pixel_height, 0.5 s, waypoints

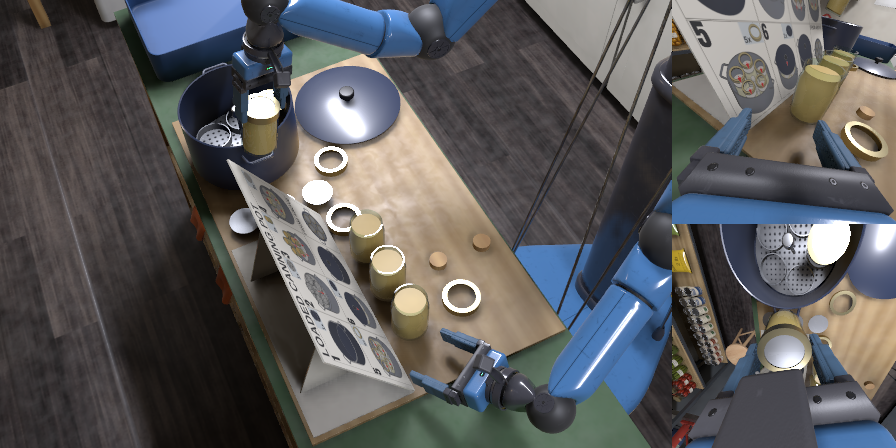R -204 1022 978, -17 98 -9, 80 19 57, 70. L 88 1239 573, -76 33 56, 59 0 81, 87. Base. Camera 1288, -5 82 57, 100 6 0

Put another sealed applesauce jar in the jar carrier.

R253076272507506503490 L433356050500500500500 B500500500
